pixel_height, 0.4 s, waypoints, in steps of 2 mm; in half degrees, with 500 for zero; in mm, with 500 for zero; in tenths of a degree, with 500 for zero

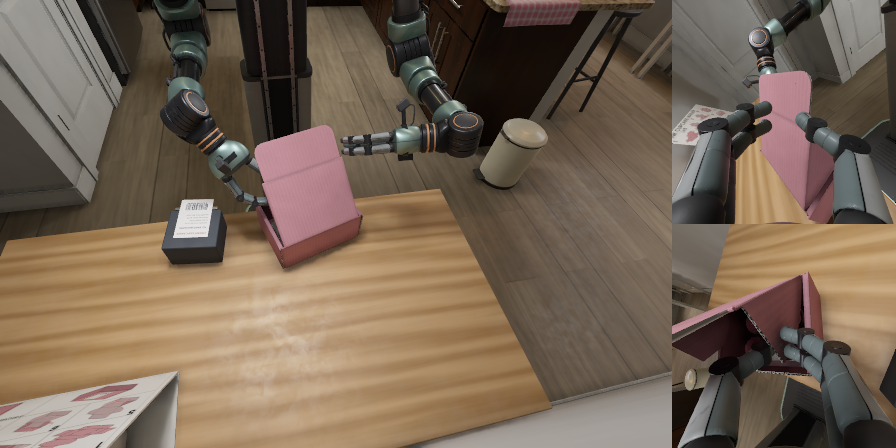R -127 588 492, 63 70 -32, -75 47 -46, 0, tips 0 -11 145, 12 4 145, -12 7 146. L 61 474 556, -98 21 4, 16 59 79, 26, tips 0 22 145, 12 -21 147, -12 -21 147. Base. Camera 1506, 5 81 59, 100 -6 0

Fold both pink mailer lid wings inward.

R264197459500500499500t500528482i500488494m500483493 L343145516500500500499t500500499i500500500m500500500 B500501500
